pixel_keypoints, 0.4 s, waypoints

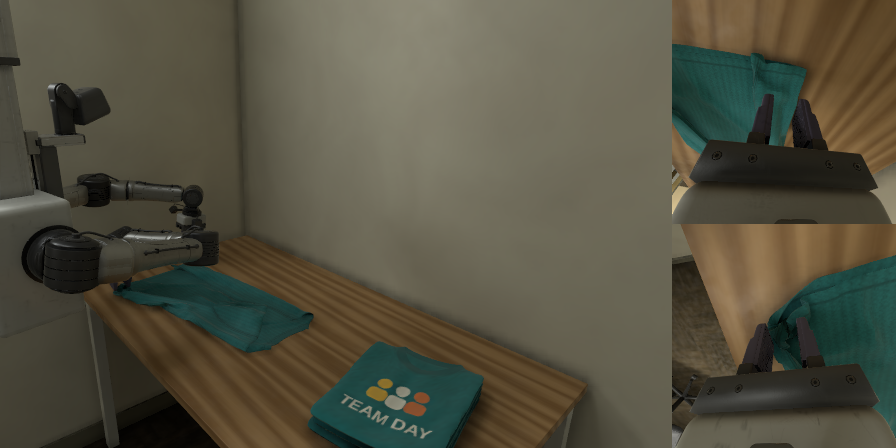R -718 196 1516, -25 84 48, 69 -20 70, 32. L -553 61 1724, -16 95 27, 66 -10 75, 26. Base. Camera 690, 3 -96 -29

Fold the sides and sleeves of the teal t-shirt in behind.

R286545501277592501293585501
